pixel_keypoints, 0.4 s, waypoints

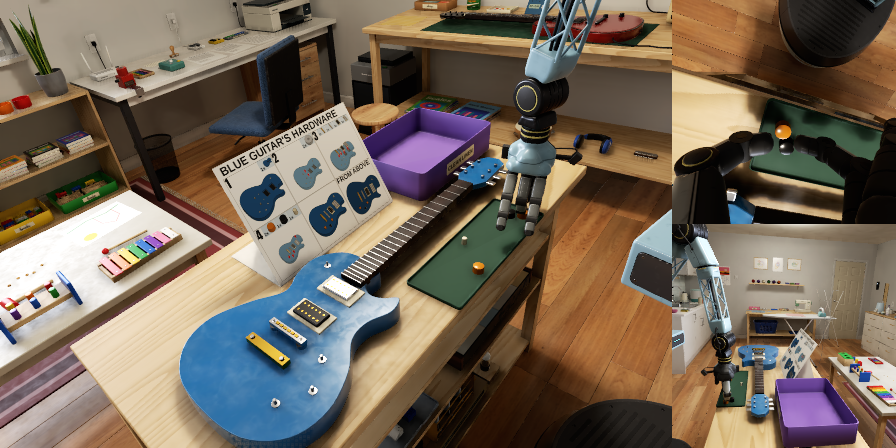R 462 -47 1120, 10 83 56, -47 53 -70, 24, tips 0 -25 158, 30 125 157, 0 22 160, -30 124 157. Camera 698, -12 -81 -57

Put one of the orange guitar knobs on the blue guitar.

R690416511685476509683487513t500500500i500499501m500500500r500500500
